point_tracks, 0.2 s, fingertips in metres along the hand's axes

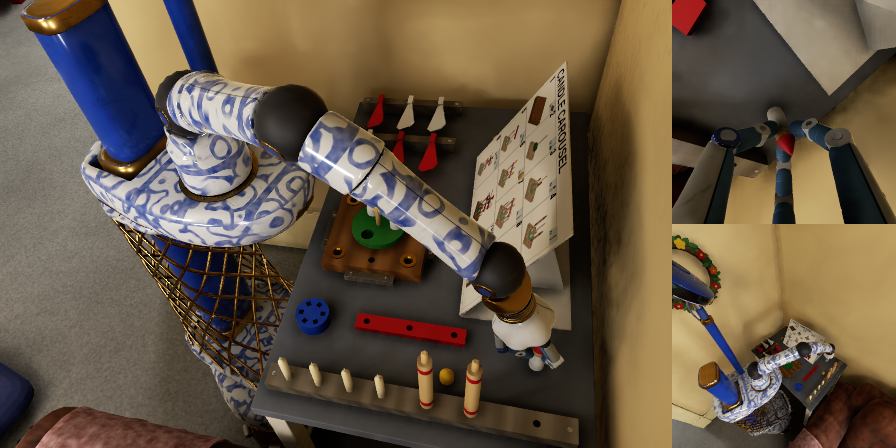R 327 203 898, 47 57 68, 88 -31 -35, 16, tips 0 -16 146, 13 8 146, -15 8 146. Base. Camera 1694, -14 -64 -75
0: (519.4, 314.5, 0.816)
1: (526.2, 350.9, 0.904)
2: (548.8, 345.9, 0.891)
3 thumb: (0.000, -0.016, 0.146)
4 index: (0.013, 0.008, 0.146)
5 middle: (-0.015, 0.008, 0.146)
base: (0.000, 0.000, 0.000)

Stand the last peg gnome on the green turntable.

0: (520.6, 309.3, 0.805)
1: (532.4, 345.5, 0.890)
2: (545.1, 342.6, 0.883)
3 thumb: (0.000, -0.005, 0.141)
4 index: (0.001, 0.000, 0.139)
5 middle: (-0.002, 0.001, 0.139)
